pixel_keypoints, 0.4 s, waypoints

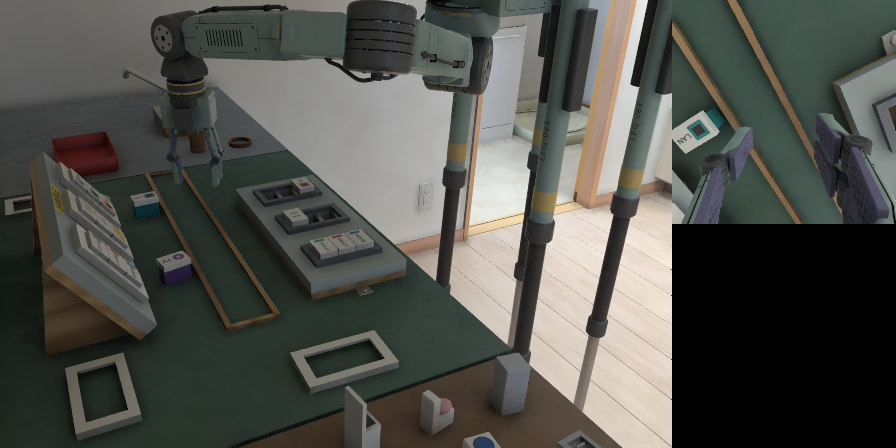R -250 -91 1160, 1 88 47, 100 1 -4, 56. Base. Camera 540, 0 -88 -47

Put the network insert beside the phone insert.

R303344495291446481333434510 B500500500
